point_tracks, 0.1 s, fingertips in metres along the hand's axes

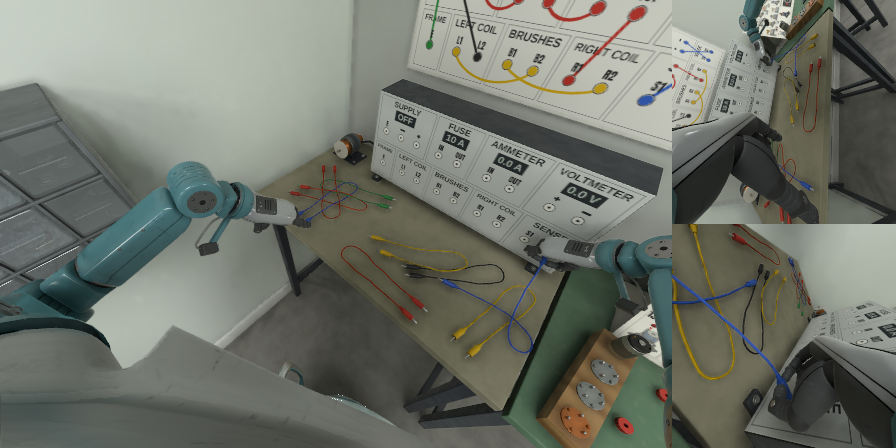R 515 92 636, 24 34 91, -78 -48 39, 2, tips 19 34 107, 18 57 108, 6 45 63. L -121 7 582, -5 29 96, -99 10 -8, 71, tips 15 12 123, 15 -104 124, 6 -44 74. Base. Head 21 51. Camera 617, 0 -64 -77
0: (568.8, 247.3, 0.527)
1: (545.2, 262.0, 0.632)
2: (535.6, 257.3, 0.640)
3 thumb: (0.019, 0.034, 0.107)
4 index: (0.018, 0.057, 0.108)
5 middle: (0.006, 0.045, 0.063)
10: (272.7, 208.0, 0.468)
11: (262.3, 228.0, 0.579)
12: (302.2, 223.9, 0.586)
13 thumb: (0.015, 0.012, 0.123)
14 index: (0.015, -0.104, 0.124)
15 middle: (0.006, -0.044, 0.074)
base: (0.000, 0.000, 0.000)
head: (0.370, 0.882)

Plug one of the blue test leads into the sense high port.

0: (569.2, 245.3, 0.530)
1: (545.3, 260.1, 0.634)
2: (536.5, 255.8, 0.642)
3 thumb: (0.019, 0.039, 0.104)
4 index: (0.019, 0.052, 0.105)
10: (272.8, 208.0, 0.468)
11: (262.4, 228.0, 0.579)
12: (302.3, 223.9, 0.586)
14 index: (0.015, -0.106, 0.124)
